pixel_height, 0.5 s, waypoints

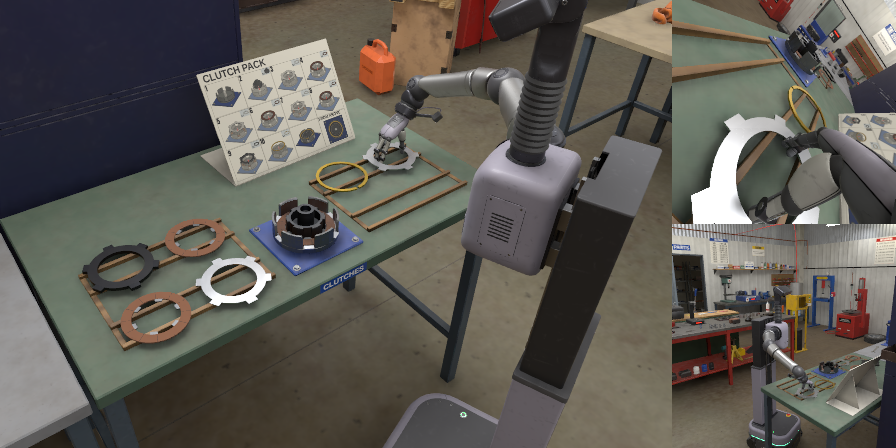R 181 912 1469, 1 100 1, -79 2 -62, 75, tips 12 -3 105, 20 87 105, 5 83 106, -8 34 55. Base. Camera 928, 1 62 78, 100 -2 0

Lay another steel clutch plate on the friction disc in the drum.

R390155016500500500506t501483494i500505498m500515497r500500500
